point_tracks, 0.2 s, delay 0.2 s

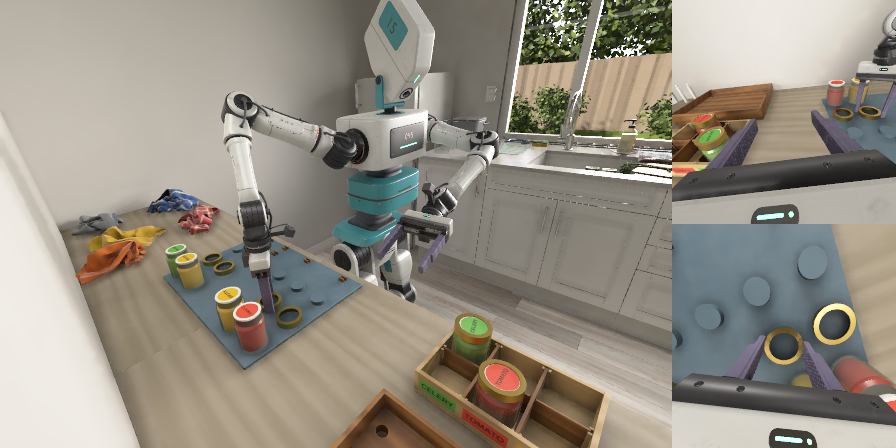R -186 212 851, 7 91 41, 20 39 -90, 67. L 157 87 738, -59 59 -55, -78 -22 59, 99. Base. Camera 1419, -7 -91 -42
0: (261.1, 262.1, 0.801)
1: (268.4, 289.6, 0.890)
2: (268.4, 308.9, 0.811)
10: (421.3, 229.2, 0.805)
11: (378.7, 251.9, 0.774)
12: (423.2, 266.4, 0.703)
base: (0.000, 0.000, 0.000)

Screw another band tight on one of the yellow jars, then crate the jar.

0: (260.3, 257.8, 0.796)
1: (266.9, 286.7, 0.882)
2: (268.5, 304.1, 0.809)
10: (421.3, 229.2, 0.805)
11: (378.7, 252.0, 0.774)
12: (423.2, 266.4, 0.703)
